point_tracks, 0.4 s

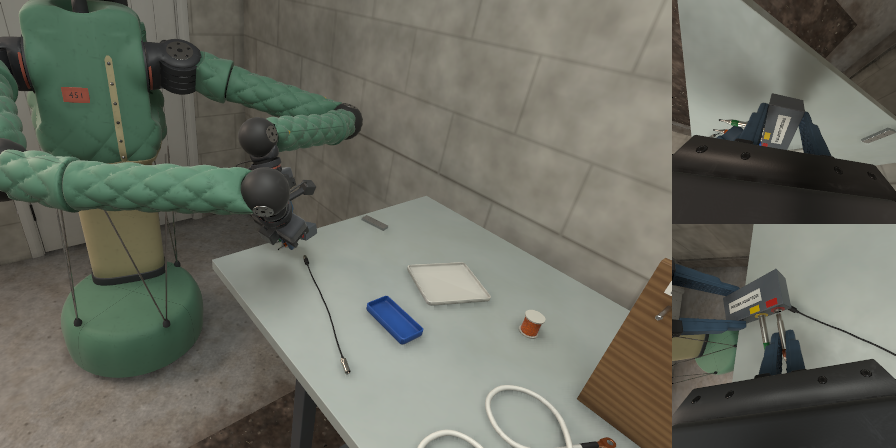R -105 40 939, 11 47 88, 81 47 -35, 7. L -127 -6 1019, 24 92 30, 54 -38 75, 43. Camera 616, 10 -85 -51
0: (275.8, 214.8, 0.834)
1: (283.4, 238.0, 0.944)
2: (292.8, 244.0, 0.934)
10: (268.3, 173.1, 0.983)
11: (290.7, 215.8, 1.043)
12: (274.2, 225.7, 0.995)

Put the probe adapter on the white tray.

0: (276.8, 214.0, 0.836)
1: (285.5, 238.1, 0.945)
2: (292.4, 242.4, 0.938)
10: (268.2, 173.0, 0.983)
11: (289.4, 216.4, 1.039)
12: (275.5, 224.8, 0.999)
